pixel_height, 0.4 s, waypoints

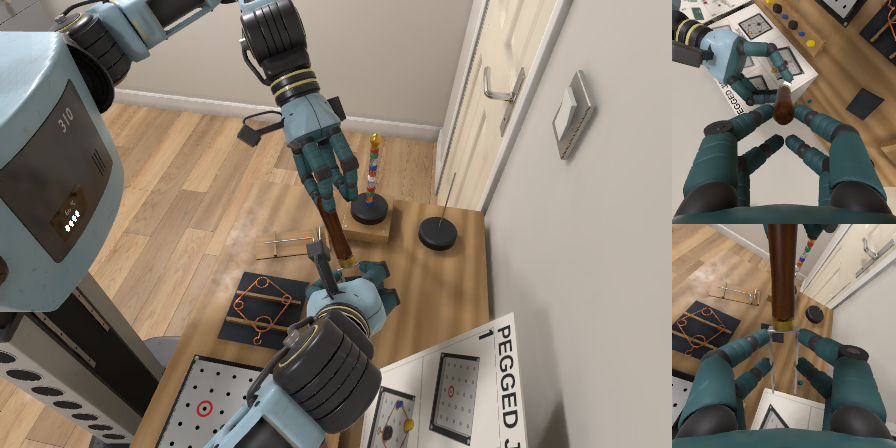R 27 475 303, 15 61 78, 92 -37 11, 24, tips 18 -21 130, 19 20 130, -19 20 130, -19 -20 130. L 3 396 388, 36 70 -61, -28 71 65, 17, tips 19 16 131, 19 -17 131, -19 -7 128, -19 9 128. Base. Camera 699, 0 76 65, 100 -1 0

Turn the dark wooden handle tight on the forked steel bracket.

R354284225501500501486t500526488i500459472m500459472r500541475 L335197300492484514512t500506500i500493500m500490501r500508501 B500500500
